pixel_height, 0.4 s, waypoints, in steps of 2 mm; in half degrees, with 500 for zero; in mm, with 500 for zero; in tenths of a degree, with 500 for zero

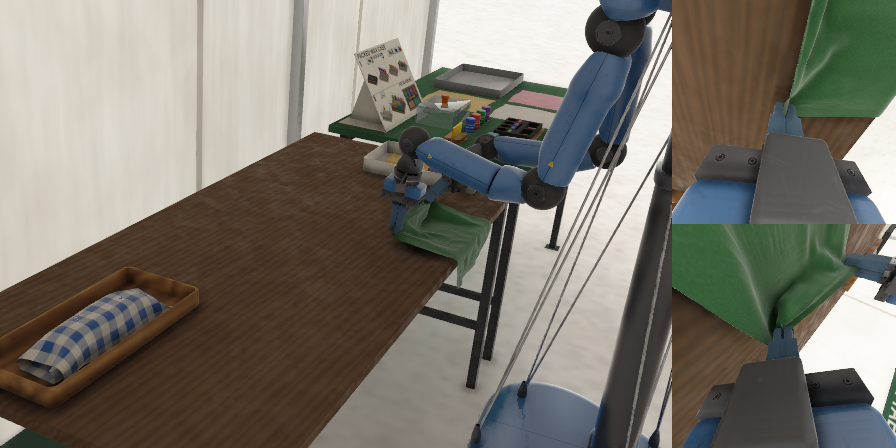R 311 778 2031, -71 56 -43, -16 -72 -67, 2. L 208 778 1819, -9 100 5, 90 10 -43, 5. Base. Camera 1632, 3 40 92, 100 -7 0

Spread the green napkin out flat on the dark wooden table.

R411195425500500500498 L377223424498500495496 B501500500
